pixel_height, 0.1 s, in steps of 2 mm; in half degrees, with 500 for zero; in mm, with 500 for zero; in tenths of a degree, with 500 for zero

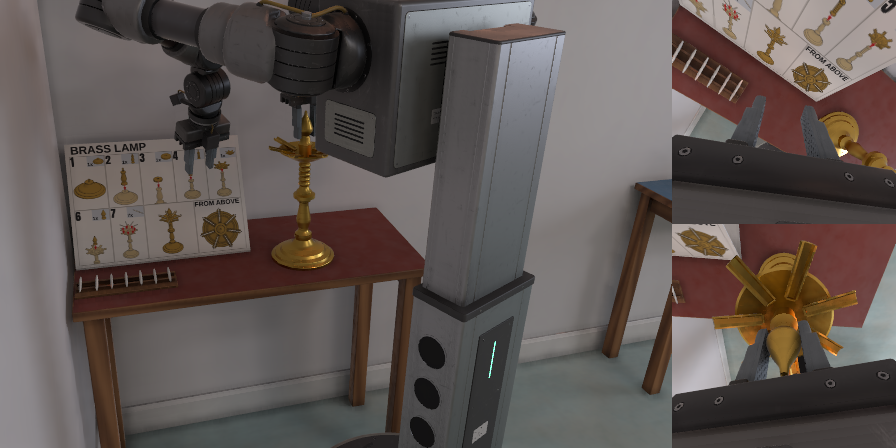R -53 468 1514, 0 100 0, 82 0 58, 33. L -289 531 1433, -17 94 29, 77 -6 64, 42. Base. Camera 1496, 2 42 91, 100 -4 0

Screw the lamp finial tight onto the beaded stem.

R304131514500561500467 L199164483 B500500500
